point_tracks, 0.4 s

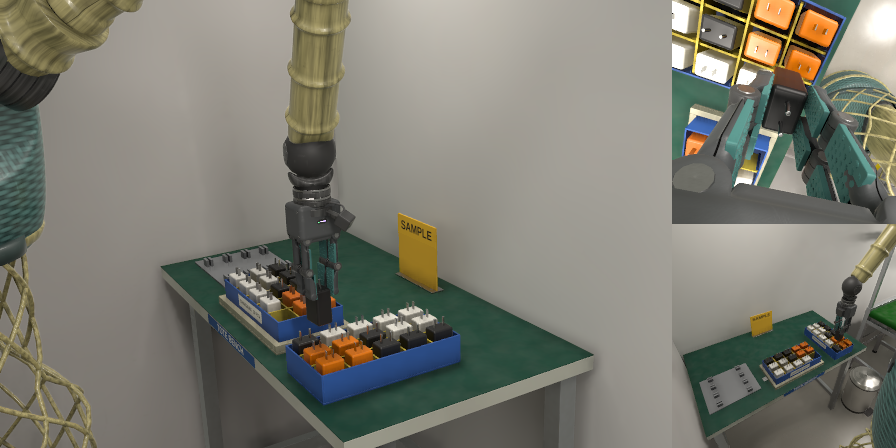R -32 102 1372, 5 96 28, -84 19 -50, 29. Base. Camera 674, -5 -95 -29
0: (312.2, 215.5, 1.338)
1: (328.5, 279.4, 1.384)
2: (303.8, 285.9, 1.360)
base: (0.000, 0.000, 0.000)

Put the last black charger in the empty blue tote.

0: (285.6, 205.3, 1.432)
1: (299.1, 265.8, 1.476)
2: (280.3, 270.2, 1.459)
